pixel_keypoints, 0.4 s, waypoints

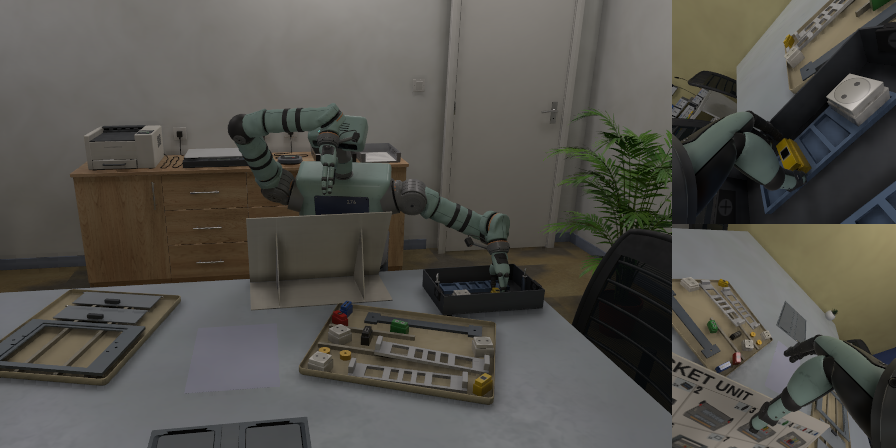R -16 -107 1589, 0 95 31, -12 31 -94, 81, tips 13 -10 103, 18 89 104, 3 90 105. L 471 200 1645, -3 95 30, -14 -30 94, 29, tips 11 -11 104, 12 -68 105, 5 -37 53. Base. Camera 742, 0 -95 -31

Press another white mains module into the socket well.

R493379500 L661515484652568487660579481t501505500i501496500m500501509 B500500500
